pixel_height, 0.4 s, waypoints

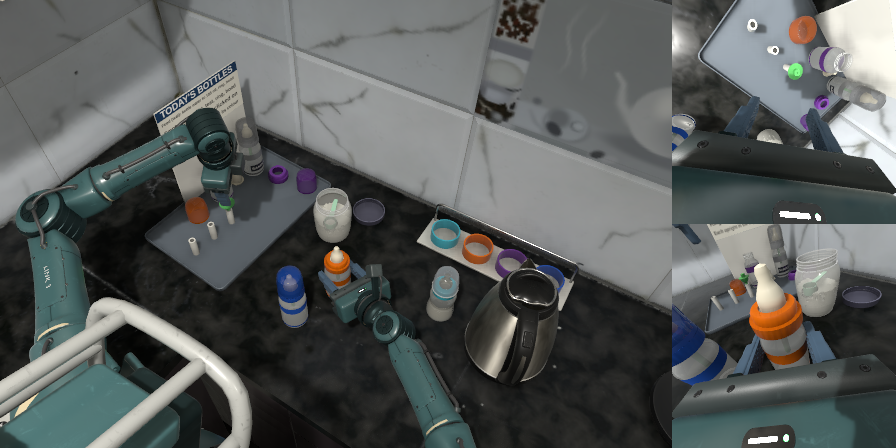R -20 929 650, -51 26 82, 85 0 52, 52. L -241 800 780, -4 95 30, 8 -30 95, 66. Base. Camera 998, -2 77 64, 100 2 0

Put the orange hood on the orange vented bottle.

R335270069500500500494 L209178192511439479500 B500500500
